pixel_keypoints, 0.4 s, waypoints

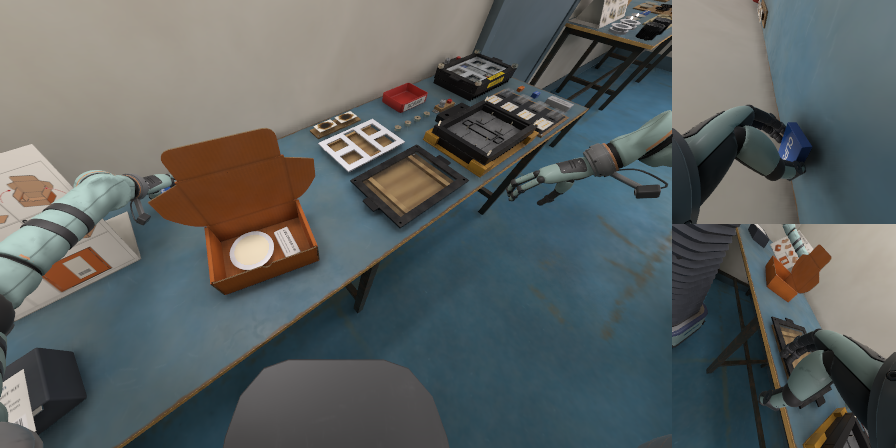R 447 -59 544, -9 55 83, -98 -21 3, 54, tips 13 6 104, 18 73 105, 3 72 105. L -506 -93 698, -40 24 88, -53 73 -43, 39, tips 13 -13 104, 18 -64 105, 4 -65 105. Base. Head 0 46. Camera 554, 0 -56 -83

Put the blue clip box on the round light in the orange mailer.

R737401499t500500500i500500500m500500500 L310410444317447457330431449t501486498i499509499m500505500 B500500500
